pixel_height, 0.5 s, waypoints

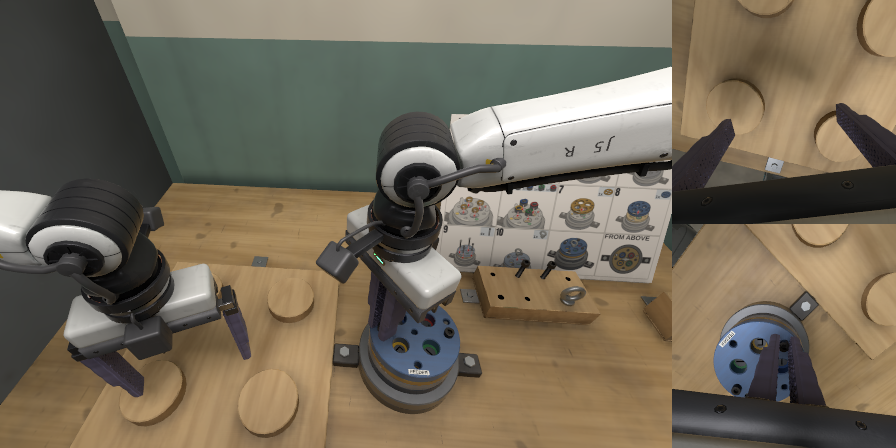R 64 396 222, 0 100 0, -53 0 85, 12. L -194 431 181, 0 100 0, 94 0 35, 128. Base. Camera 502, 0 68 73, 100 0 0

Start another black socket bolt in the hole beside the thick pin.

R381323105500548500515 L192364071500500500500 B500500500
